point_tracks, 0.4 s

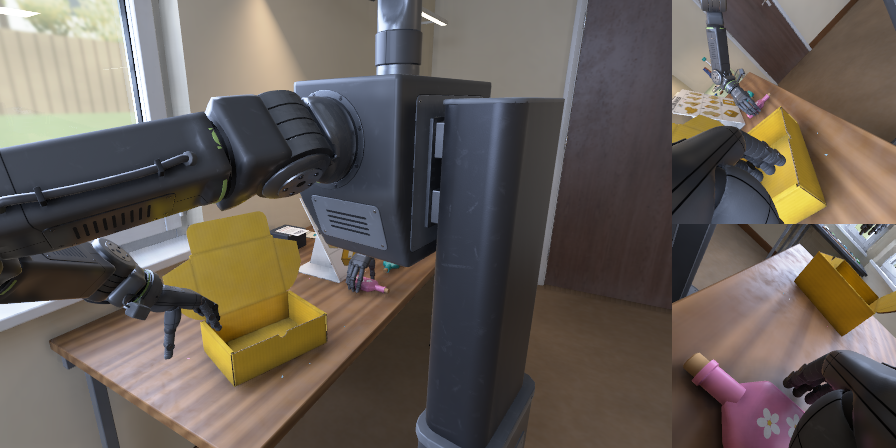R 91 186 1221, 2 96 29, -60 24 -76, 81, tips 12 -8 104, 18 87 105, 4 88 106, -10 88 102, -23 83 88. L -247 198 674, 8 93 36, -65 33 -69, 80, tips 12 7 104, 18 -85 105, 3 -86 105, -11 -86 102, -23 -82 89. Base. Camera 552, -1 -96 -29
0: (363.9, 246.5, 1.186)
1: (372.3, 276.6, 1.259)
2: (354.8, 288.2, 1.183)
3: (0.012, -0.008, 0.104)
4: (0.018, 0.087, 0.105)
5: (0.004, 0.088, 0.106)
6: (-0.010, 0.088, 0.102)
7: (-0.023, 0.083, 0.088)
10: (176.3, 276.2, 0.630)
11: (165.2, 353.1, 0.639)
12: (217.1, 322.4, 0.708)
13: (0.012, 0.007, 0.104)
14: (0.018, -0.085, 0.105)
15: (0.003, -0.086, 0.105)
16: (-0.011, -0.086, 0.102)
17: (-0.023, -0.082, 0.089)
base: (0.000, 0.000, 0.000)

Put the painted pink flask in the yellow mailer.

0: (364.0, 246.4, 1.186)
1: (369.9, 278.2, 1.248)
2: (357.5, 286.4, 1.194)
3: (0.013, 0.006, 0.105)
4: (0.018, 0.072, 0.106)
5: (0.004, 0.072, 0.106)
6: (-0.010, 0.072, 0.102)
7: (-0.023, 0.071, 0.092)
10: (176.4, 276.2, 0.630)
11: (165.2, 353.0, 0.639)
12: (217.2, 322.3, 0.708)
14: (0.018, -0.086, 0.105)
15: (0.004, -0.086, 0.106)
16: (-0.010, -0.086, 0.102)
17: (-0.023, -0.084, 0.088)
